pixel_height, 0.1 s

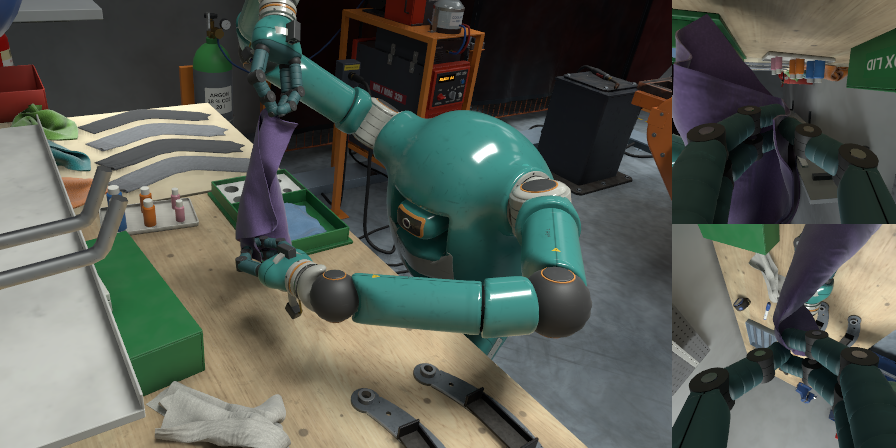R -73 295 839, 5 74 -67, 68 46 56, 0, tips 0 -3 142, 12 6 145, -12 3 144. L -107 542 811, -61 22 76, -78 -1 -62, 0, tips 0 4 143, 12 -8 145, -12 -6 145. Base. Camera 654, 4 51 86, 100 -7 0

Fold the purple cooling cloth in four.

R272109357501498496500t500505498i500493497m500496498 L257253117494501497501t500492497i500507497m500507497
